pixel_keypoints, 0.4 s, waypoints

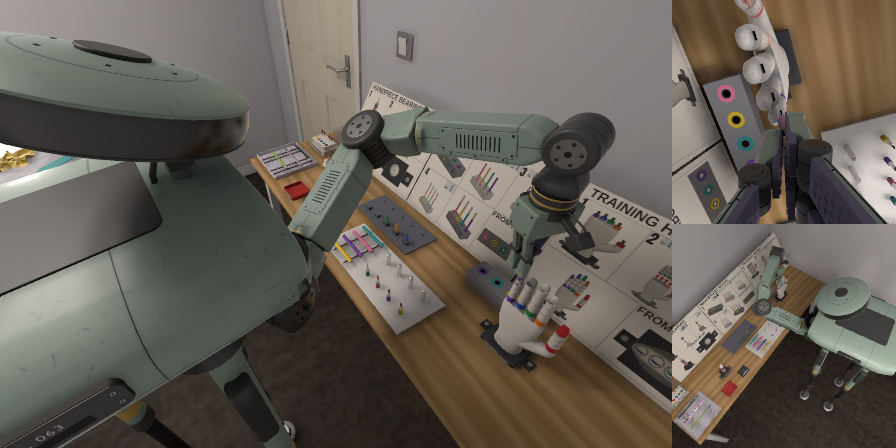R 344 74 610, 7 74 67, -97 20 -12, 1. Base. Camera 723, -7 -74 -67

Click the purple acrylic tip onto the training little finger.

R704492518685562515678565516 B500500500
